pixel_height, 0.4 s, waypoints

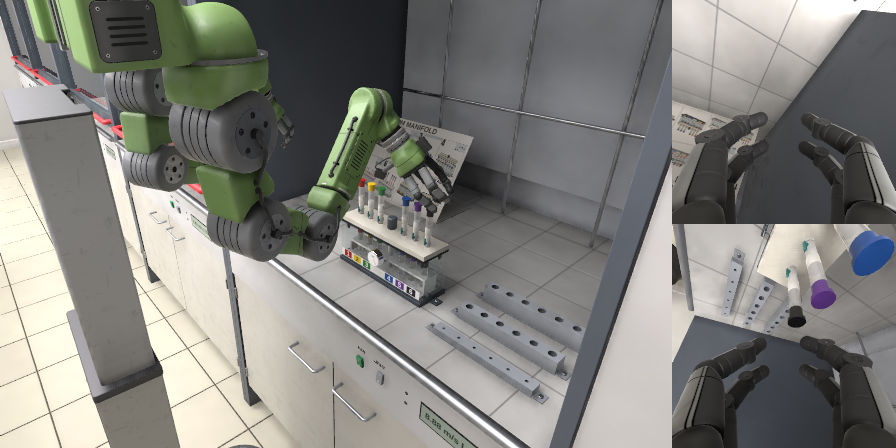R 229 417 930, 63 75 -21, 31 0 95, 36, tips 18 -26 147, 18 26 147, -18 26 147, -18 -26 146. L -187 426 1404, 17 91 38, -91 0 41, 36, tips 19 26 147, 18 -26 147, -18 -26 147, -18 26 147. Base. Camera 695, 0 46 89, 100 1 0

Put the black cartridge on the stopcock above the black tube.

R464211284502482506503t500498500i500502500m500502500r500499500 L277139270500500500501m500500500r500500500 B500500500
